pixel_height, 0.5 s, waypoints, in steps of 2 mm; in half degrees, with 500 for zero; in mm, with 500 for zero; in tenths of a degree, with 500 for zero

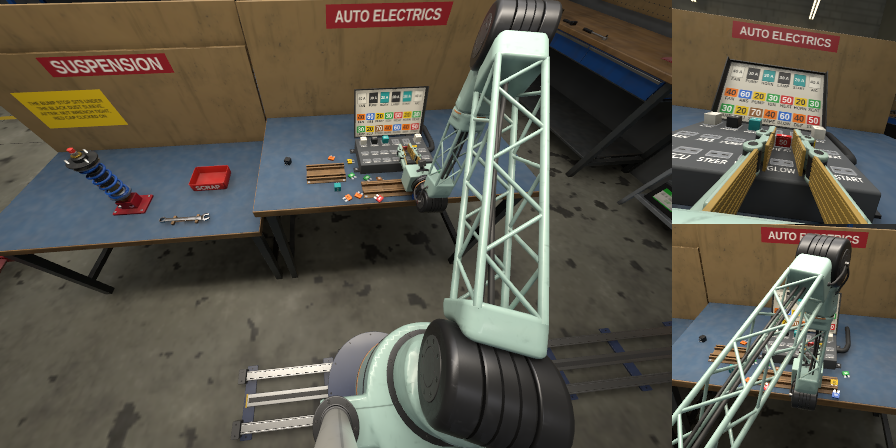R 323 659 879, -9 7 99, 100 0 9, 33. Base. Camera 1585, 0 82 57, 100 0 0

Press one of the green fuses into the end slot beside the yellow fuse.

R406146475500500500499
